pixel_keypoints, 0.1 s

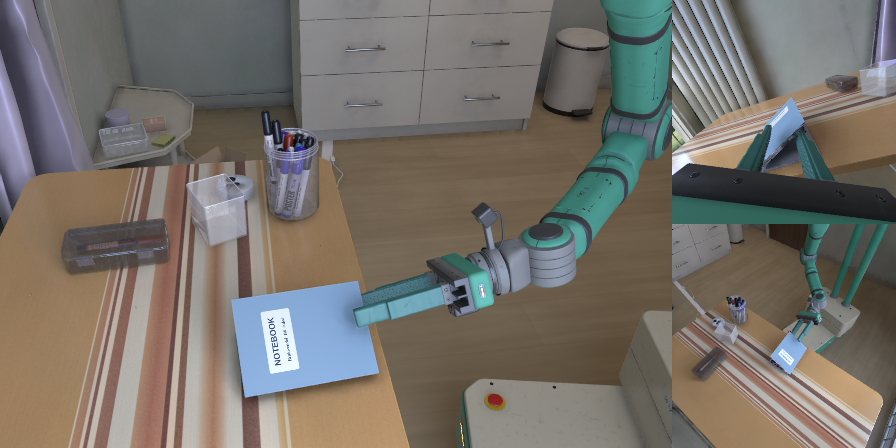R 33 117 860, -96 27 -9, -13 -14 98, 46. Camera 648, 1 -82 -58

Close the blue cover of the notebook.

R606584515528640528523618526
